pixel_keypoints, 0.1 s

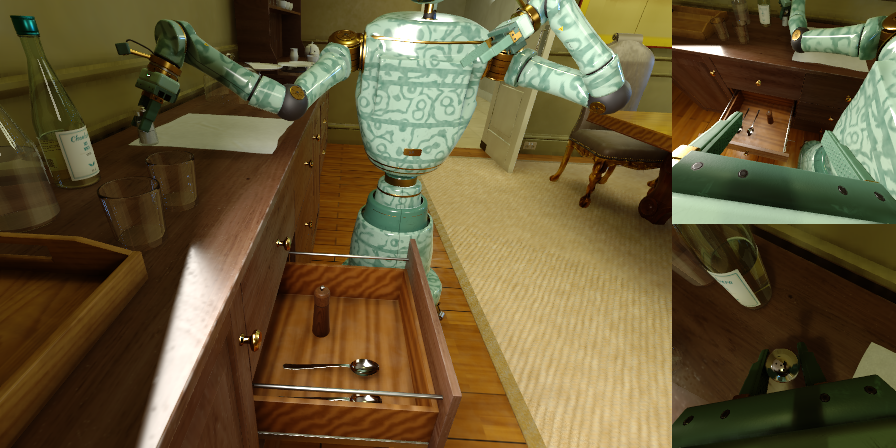R -452 -232 809, -43 90 8, -70 -38 60, 37. L 343 -406 860, -80 57 19, -3 -35 93, 110. Camera 833, 4 -87 -49

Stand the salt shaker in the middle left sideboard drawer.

R341267461321343476318340450 L680205500627257500648250500
